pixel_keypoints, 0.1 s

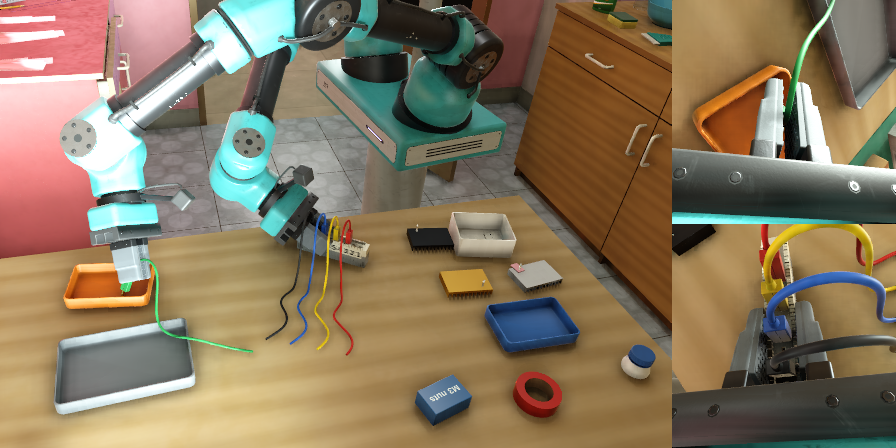R -19 26 976, 79 61 7, -36 55 -75, 20. L -303 74 859, 18 98 -2, -36 5 -93, 7. Camera 639, 6 -80 -60

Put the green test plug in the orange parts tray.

R432458500490517493486527508 L285454500294572504303570496
